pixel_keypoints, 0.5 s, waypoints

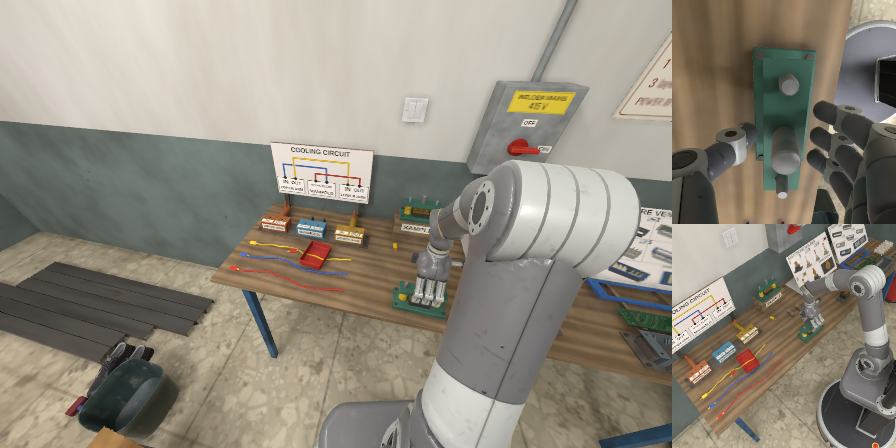R 300 224 769, 0 81 59, -24 57 -79, 57, tips 0 -41 176, 30 39 178, 0 39 178, -30 39 178. Base. Camera 747, 0 -78 -63

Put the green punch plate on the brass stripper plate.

R600543453588568465590598450t500499500i500500500m500500500r500500500 B500500500
